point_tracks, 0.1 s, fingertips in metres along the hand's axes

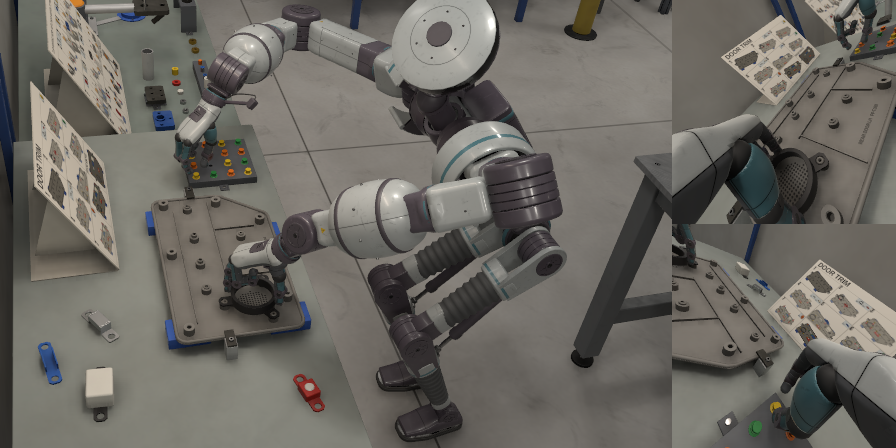R -362 -154 2139, -10 76 64, -72 39 -58, 14, tips 21 34 153, 23 81 154, 8 55 93. L -181 146 1797, -10 77 63, 97 23 -13, 66, tips 21 1 153, 21 -114 155, 9 -56 78. Base. Camera 1348, 10 -76 -64
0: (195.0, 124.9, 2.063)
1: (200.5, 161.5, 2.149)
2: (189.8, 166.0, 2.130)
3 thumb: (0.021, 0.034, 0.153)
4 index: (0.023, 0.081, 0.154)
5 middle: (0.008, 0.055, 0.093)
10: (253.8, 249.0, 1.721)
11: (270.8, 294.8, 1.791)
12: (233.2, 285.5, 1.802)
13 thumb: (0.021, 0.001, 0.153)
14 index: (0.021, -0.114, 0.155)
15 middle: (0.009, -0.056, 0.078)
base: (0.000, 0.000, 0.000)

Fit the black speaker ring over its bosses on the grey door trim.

0: (194.8, 124.9, 2.063)
1: (200.4, 161.6, 2.149)
2: (189.7, 166.1, 2.130)
4 index: (0.023, 0.082, 0.155)
10: (253.5, 249.3, 1.721)
11: (270.9, 295.2, 1.792)
12: (233.0, 285.9, 1.803)
13 thumb: (0.021, 0.002, 0.153)
14 index: (0.022, -0.114, 0.155)
